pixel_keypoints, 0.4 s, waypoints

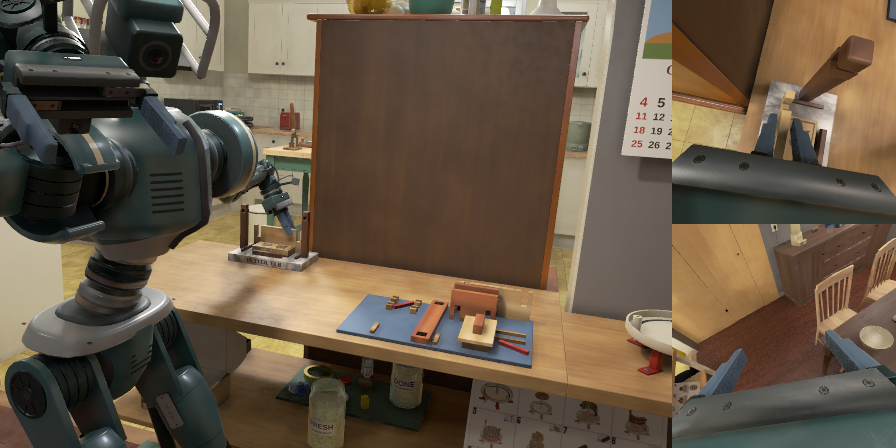R -199 -73 517, 61 65 -46, -69 15 -71, 110. L -143 20 1812, 43 90 4, -33 20 -92, 20. Base. Camera 1324, 5 -97 -22

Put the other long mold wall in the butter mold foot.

L441418485456472485461469485 B500500500
